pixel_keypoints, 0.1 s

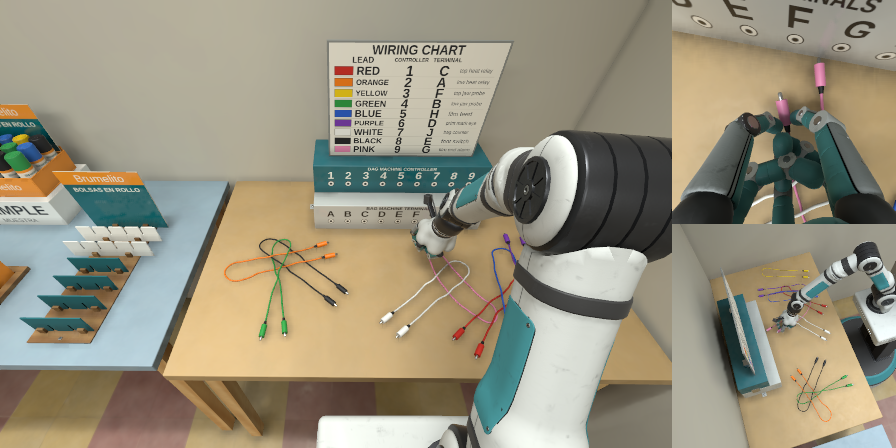R 251 71 890, -6 41 91, 70 66 -25, 7, tips 0 -16 145, 24 -8 150, 2 0 129, 9 -14 113, 21 7 89. Base. Head 0 45. Camera 1557, 0 -71 -71

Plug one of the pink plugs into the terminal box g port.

R604502509587522509596536503t500500500i495500499m495497495r503498495l499500504 B500500500
